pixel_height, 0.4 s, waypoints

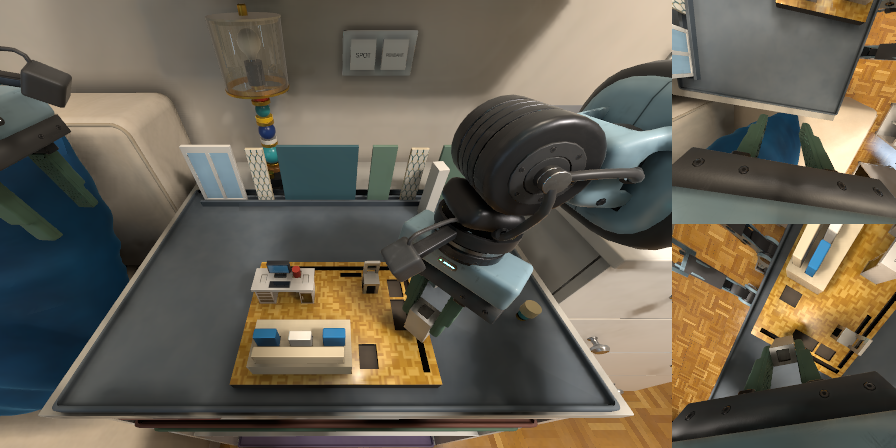R 112 296 136, -9 99 -13, -67 3 74, 30. L -321 194 212, 1 100 1, -5 1 -100, 45. Base. Head 0 45. Camera 390, 0 71 71, 100 0 0

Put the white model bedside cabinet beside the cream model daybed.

R411320093500421498496 L063211197 B500500500
